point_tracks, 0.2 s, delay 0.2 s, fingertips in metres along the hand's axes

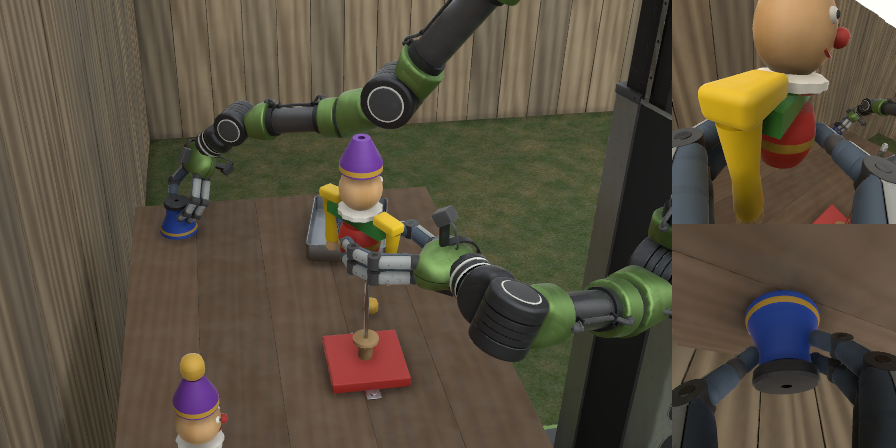R -329 -30 1859, -40 90 19, 61 41 -68, 42, tips 0 -29 145, 12 30 146, -12 29 146. L 36 21 1156, -88 -25 41, 48 -45 75, 48, tips 0 33 146, 12 -32 146, -12 -31 146. Base. Camera 991, 0 -85 -52
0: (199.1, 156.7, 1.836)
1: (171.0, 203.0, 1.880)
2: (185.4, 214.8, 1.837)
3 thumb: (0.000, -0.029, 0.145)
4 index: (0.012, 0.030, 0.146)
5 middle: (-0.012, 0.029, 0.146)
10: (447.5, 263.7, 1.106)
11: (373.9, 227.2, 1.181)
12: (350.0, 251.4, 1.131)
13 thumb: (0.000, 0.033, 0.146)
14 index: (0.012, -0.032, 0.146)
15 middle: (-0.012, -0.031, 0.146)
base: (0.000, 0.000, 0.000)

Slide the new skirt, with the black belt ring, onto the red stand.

0: (196.7, 149.2, 1.823)
1: (172.2, 197.9, 1.864)
2: (182.8, 206.3, 1.835)
3 thumb: (0.000, -0.021, 0.143)
4 index: (0.012, 0.022, 0.145)
5 middle: (-0.012, 0.023, 0.145)
10: (447.6, 263.3, 1.106)
11: (371.4, 229.4, 1.175)
12: (352.9, 248.1, 1.136)
13 thumb: (0.000, 0.018, 0.143)
14 index: (0.012, -0.018, 0.143)
15 middle: (-0.012, -0.018, 0.143)
